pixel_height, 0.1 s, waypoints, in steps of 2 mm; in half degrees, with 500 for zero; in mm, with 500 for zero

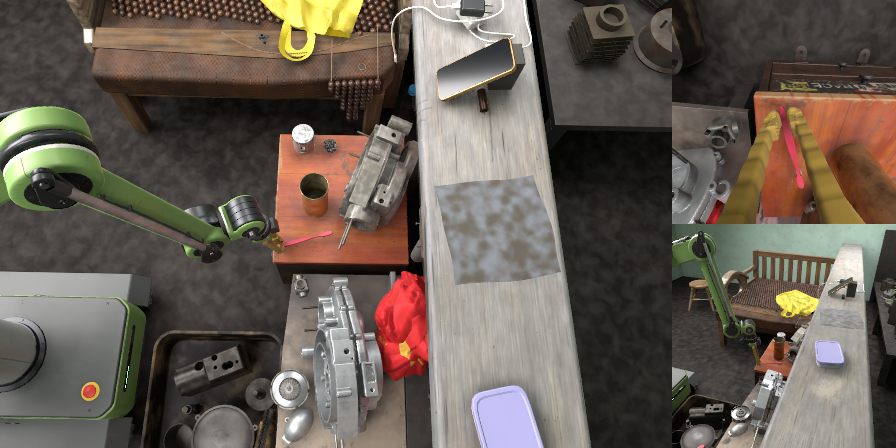R -146 1333 422, 20 98 5, -23 0 97, 9. Camera 1648, 1 94 34, 100 -1 0

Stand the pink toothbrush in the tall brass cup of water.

R275239177510512507492
